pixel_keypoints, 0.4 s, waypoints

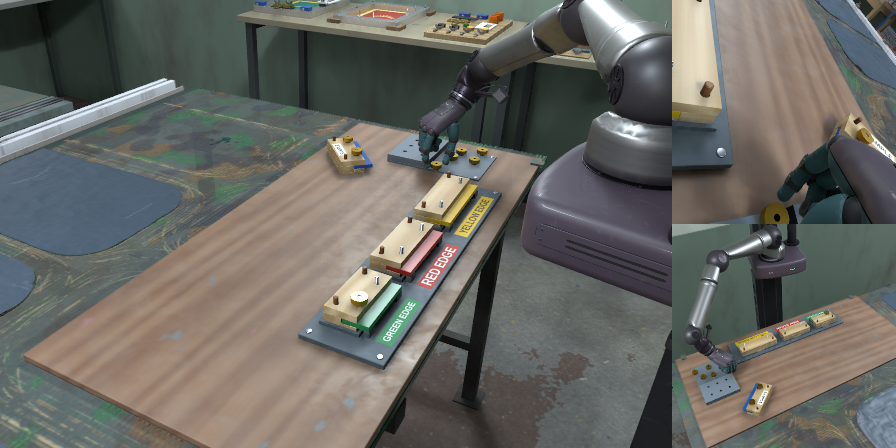R 233 -146 1420, -2 87 49, -91 19 -36, 19, tips 15 23 125, 15 71 126, 7 43 74, -10 40 66, -22 39 59. Base. Camera 602, 1 -87 -50

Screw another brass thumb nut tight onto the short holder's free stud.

R604333501604406501593408502t500505500i500494500m500500500r500500500l501500500 B500500500
